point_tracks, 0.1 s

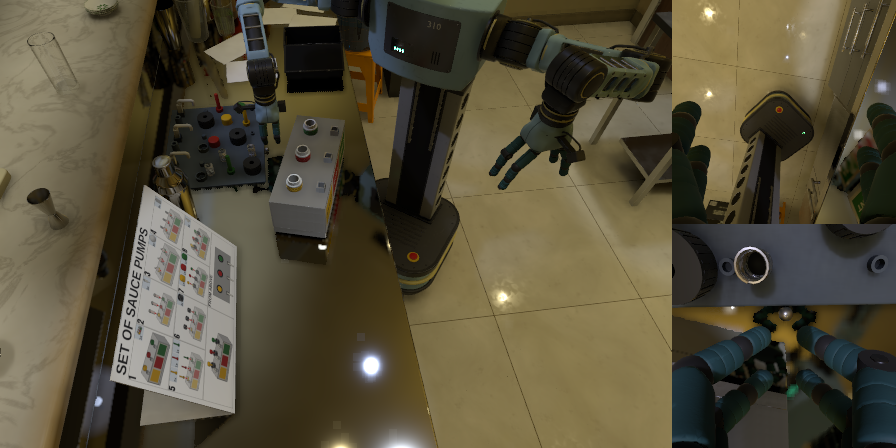R -193 -261 1378, 1 60 80, -11 -79 60, 17, tips 18 -16 131, 19 17 131, -19 17 131, -19 -16 131. L 382 -106 910, 0 60 80, -96 22 -16, 112, tips 19 66 131, 19 -66 131, -19 -66 131, -19 66 131. Base. Camera 1000, 0 -60 -80
0: (265.2, 102.8, 1.282)
1: (270.6, 139.7, 1.367)
2: (270.3, 131.3, 1.389)
3: (0.018, -0.016, 0.131)
4: (0.019, 0.017, 0.131)
5: (-0.019, 0.017, 0.131)
6: (-0.019, -0.016, 0.131)
10: (551.2, 122.3, 0.814)
11: (498.3, 176.1, 0.900)
12: (558.2, 162.9, 0.921)
13: (0.019, 0.066, 0.131)
14: (0.019, -0.066, 0.131)
15: (-0.019, -0.066, 0.131)
16: (-0.019, 0.066, 0.131)
base: (0.000, 0.000, 0.000)

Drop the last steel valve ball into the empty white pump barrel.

0: (265.6, 105.2, 1.289)
1: (270.9, 141.7, 1.374)
2: (270.6, 133.4, 1.396)
3: (0.018, -0.017, 0.131)
4: (0.019, 0.016, 0.131)
6: (-0.019, -0.017, 0.131)
10: (551.3, 122.2, 0.814)
11: (498.4, 176.1, 0.900)
12: (558.2, 162.8, 0.921)
